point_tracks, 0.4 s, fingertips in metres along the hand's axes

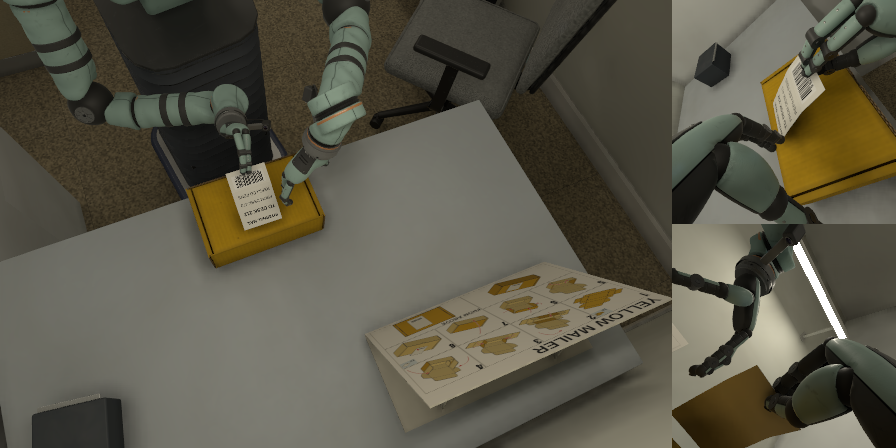R -171 -104 911, 17 97 -17, 19 -20 -96, 0, tips 14 35 103, 18 41 105, 7 42 104. L -58 -83 911, 12 21 97, 73 -68 6, 81, tips 12 10 103, 18 -88 105, 3 -90 105. Base. Camera 1760, 6 -37 -93
0: (235.9, 109.4, 0.932)
1: (244.6, 169.9, 0.921)
2: (244.7, 166.6, 0.901)
3 thumb: (0.014, 0.035, 0.103)
4 index: (0.018, 0.041, 0.105)
5 middle: (0.007, 0.042, 0.104)
10: (291.7, 156.9, 0.794)
11: (324.0, 161.0, 0.914)
12: (285.1, 196.9, 0.908)
13 thumb: (0.012, 0.010, 0.103)
14 index: (0.018, -0.088, 0.105)
15 middle: (0.003, -0.090, 0.105)
base: (0.000, 0.000, 0.000)

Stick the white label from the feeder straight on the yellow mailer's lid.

0: (235.7, 115.7, 0.963)
1: (244.3, 174.3, 0.952)
2: (244.6, 171.1, 0.933)
3 thumb: (0.017, 0.057, 0.092)
4 index: (0.016, 0.023, 0.095)
5 middle: (0.004, 0.033, 0.099)
10: (264.1, 171.7, 0.805)
11: (299.7, 173.9, 0.925)
12: (260.9, 209.4, 0.918)
13 thumb: (0.012, 0.010, 0.104)
14 index: (0.018, -0.088, 0.104)
